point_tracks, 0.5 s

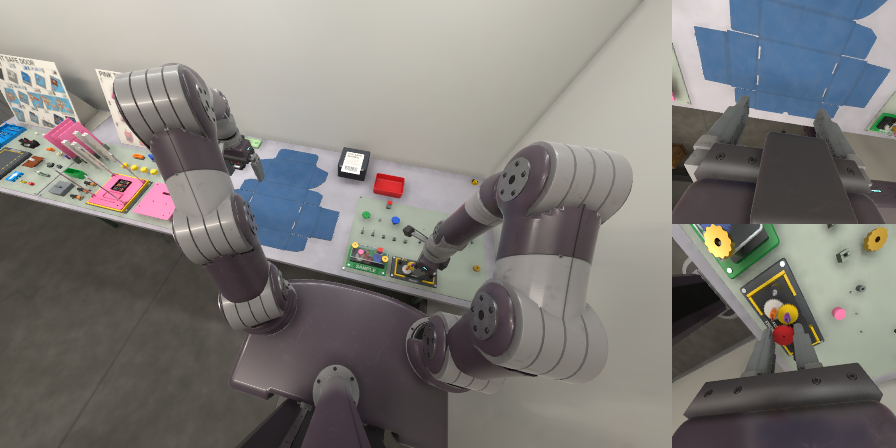R 267 139 714, 0 50 86, 56 -72 42, 28. L -288 -162 715, 0 50 87, 97 21 -12, 94. Base. Camera 753, 0 -50 -87
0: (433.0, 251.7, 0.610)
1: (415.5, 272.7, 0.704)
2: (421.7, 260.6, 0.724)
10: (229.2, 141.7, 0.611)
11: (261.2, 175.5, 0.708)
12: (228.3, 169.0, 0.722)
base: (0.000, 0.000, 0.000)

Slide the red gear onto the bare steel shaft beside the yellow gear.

0: (431.1, 253.6, 0.621)
1: (414.8, 272.7, 0.717)
2: (419.6, 263.2, 0.733)
base: (0.000, 0.000, 0.001)
